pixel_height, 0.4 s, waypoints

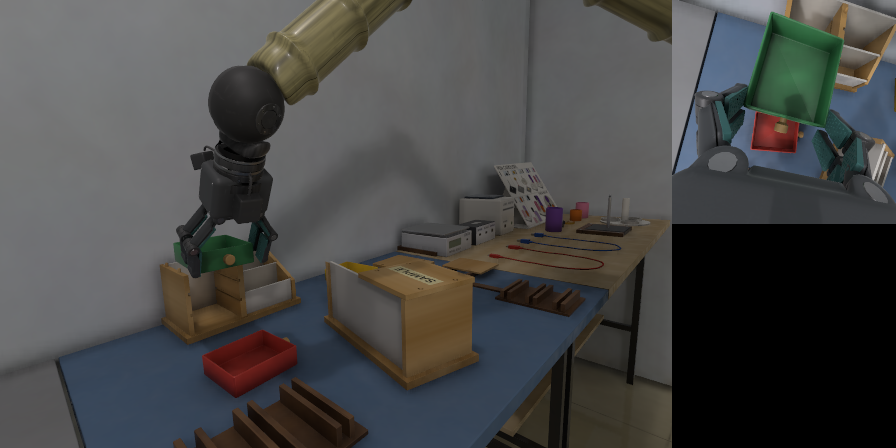R -172 127 531, -31 87 39, 78 0 63, 92. Base. Camera 306, -1 16 99, 100 5 0

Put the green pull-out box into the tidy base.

R251291119500502499492 B500500500
